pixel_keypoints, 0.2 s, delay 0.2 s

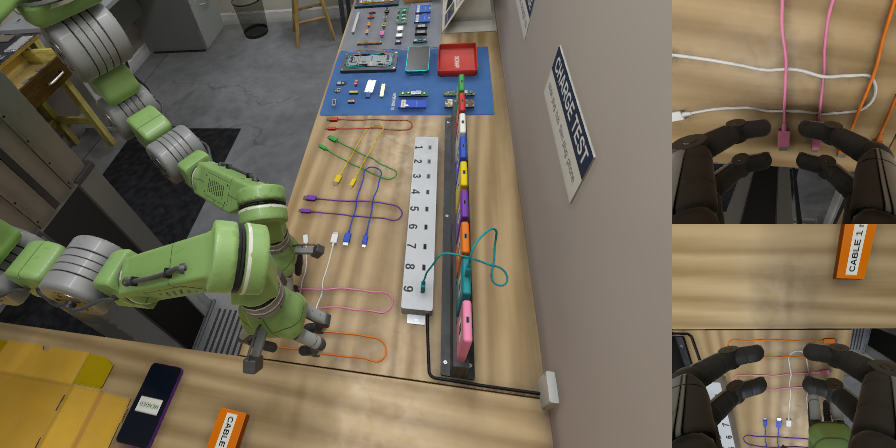R -71 189 630, 16 60 78, -97 -3 22, 35, tips 18 -26 131, 18 26 130, -18 26 130, -18 -26 130. L -102 126 841, 8 62 78, -10 79 -61, 24, tips 18 20 131, 18 -20 131, -18 -20 130, -18 21 131. Base. Camera 756, -14 -61 -78

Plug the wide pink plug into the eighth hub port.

R434625499471676499437669500t500500500i500500501m500500500r500500500 L443540506452600504455573504t500500500i500499499m500500500r500500499 B500500500
